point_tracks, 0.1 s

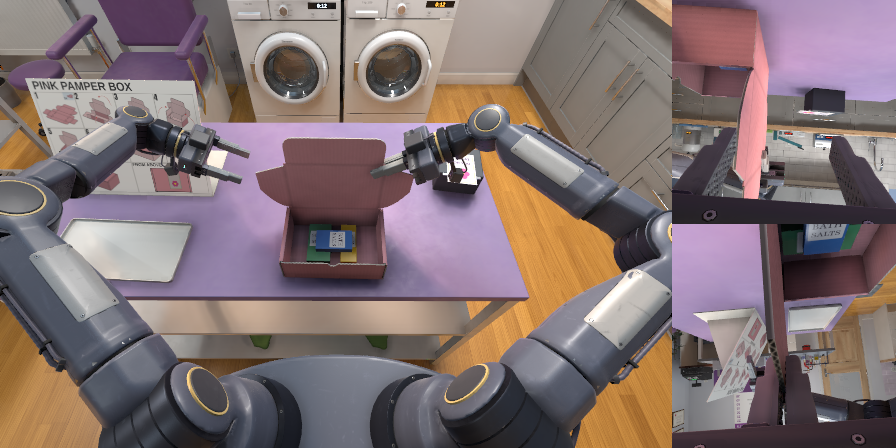R 88 -113 667, -86 27 43, -2 82 -57, 3. L -223 -136 729, 90 29 34, 6 -83 56, 72. Base. Head 0 55. Camera 693, 0 -57 -82
0: (431.8, 148.9, 0.616)
1: (375.7, 166.2, 0.674)
2: (376.3, 173.8, 0.661)
10: (185.3, 145.4, 0.688)
11: (244.0, 150.9, 0.754)
12: (235.0, 179.3, 0.703)
base: (0.000, 0.000, 0.000)
head: (-0.001, 0.960)

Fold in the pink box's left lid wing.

0: (431.8, 149.0, 0.616)
1: (375.7, 166.0, 0.674)
2: (376.3, 174.0, 0.661)
10: (188.4, 142.6, 0.695)
11: (246.1, 147.6, 0.761)
12: (238.8, 174.0, 0.710)
head: (0.001, 0.958)
